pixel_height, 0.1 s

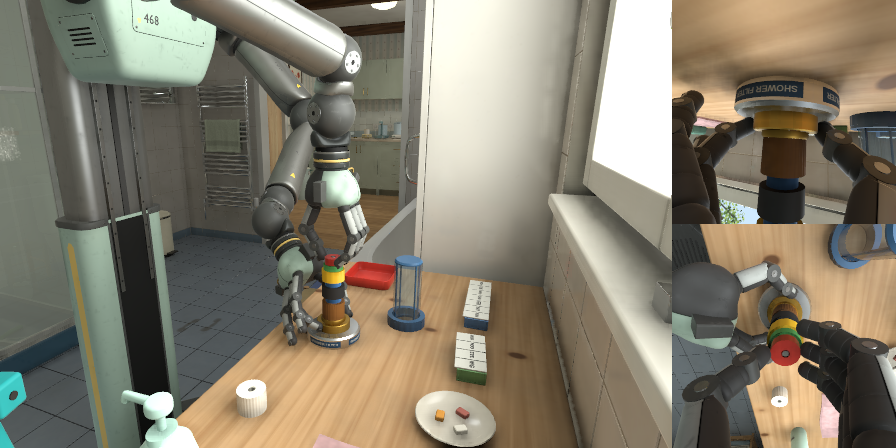R -7 227 665, 0 100 0, 92 0 -38, 26, tips 0 -21 144, 23 20 146, 0 22 147, -23 20 146. L -12 350 668, 53 63 -58, 74 0 67, 52, tips 0 37 144, 23 -78 144, 0 -33 146, -23 -78 145. Base. Camera 385, 0 25 97, 100 0 0

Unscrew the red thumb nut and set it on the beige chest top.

R332252158500500500482t500530483i500485494m500482493r500485494 L329317032500500500485t500468490i500500500m500546479r500500500 B500500500
